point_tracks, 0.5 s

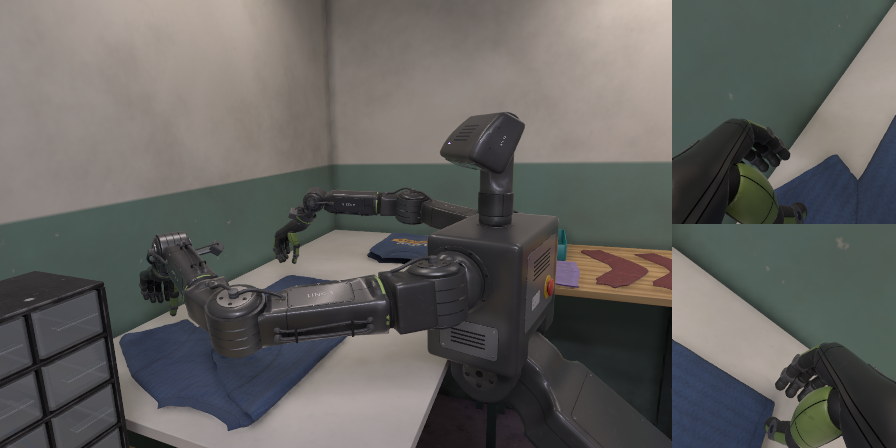R -155 113 1411, 4 98 20, -89 -5 45, 30, tips 15 24 125, 21 70 125, 4 69 126, -13 70 122, -27 72 109. L -398 189 1043, -10 92 38, 57 36 -73, 50, tips 15 -15 124, 21 -79 125, 4 -79 125, -13 -80 122, -28 -79 109. Base. Camera 461, -4 -98 -20
0: (284.5, 221.7, 1.387)
1: (293.5, 258.7, 1.400)
2: (280.5, 257.4, 1.422)
3: (0.015, 0.024, 0.125)
4: (0.021, 0.070, 0.125)
5: (0.004, 0.069, 0.126)
6: (-0.013, 0.070, 0.122)
7: (-0.027, 0.072, 0.109)
10: (165.6, 257.5, 0.998)
11: (172.6, 309.7, 1.018)
12: (164.0, 295.2, 1.069)
13: (0.015, -0.015, 0.124)
14: (0.021, -0.079, 0.125)
15: (0.004, -0.079, 0.125)
16: (-0.013, -0.080, 0.122)
17: (-0.028, -0.079, 0.109)
base: (0.000, 0.000, 0.000)

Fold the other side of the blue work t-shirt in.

0: (285.0, 228.8, 1.392)
1: (293.9, 265.6, 1.406)
2: (280.8, 264.1, 1.428)
3: (0.015, 0.024, 0.124)
5: (0.004, 0.070, 0.125)
10: (154.4, 260.8, 1.003)
11: (163.1, 312.2, 1.020)
12: (151.6, 303.6, 1.055)
13: (0.015, -0.019, 0.124)
14: (0.021, -0.074, 0.125)
15: (0.004, -0.074, 0.125)
16: (-0.013, -0.075, 0.122)
17: (-0.028, -0.076, 0.109)
